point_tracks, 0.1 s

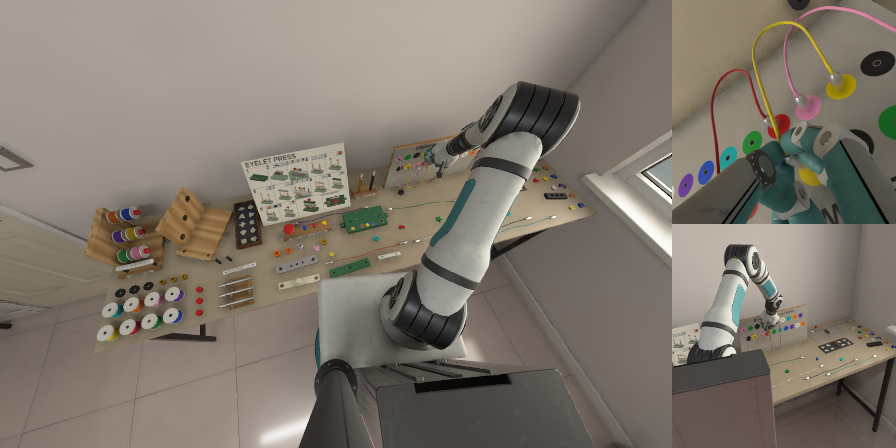R 410 -268 967, -12 5 99, -24 -97 2, 29, tips 0 28 100, 8 -1 144, 12 14 145, -12 16 147, -7 -1 144. Base. Camera 917, 0 -48 -88
0: (447.1, 150.6, 0.848)
1: (431.3, 166.4, 0.966)
2: (428.5, 155.6, 0.967)
3: (0.000, 0.028, 0.100)
4: (0.008, -0.001, 0.144)
5: (0.012, 0.014, 0.145)
6: (-0.012, 0.016, 0.147)
7: (-0.007, -0.001, 0.144)
base: (0.000, 0.000, 0.000)

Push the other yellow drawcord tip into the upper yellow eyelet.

0: (446.6, 150.9, 0.850)
1: (430.3, 164.1, 0.969)
2: (428.5, 156.5, 0.969)
3: (0.000, 0.028, 0.101)
4: (-0.005, 0.001, 0.137)
5: (0.006, 0.013, 0.143)
6: (-0.006, 0.012, 0.144)
7: (0.011, 0.002, 0.131)
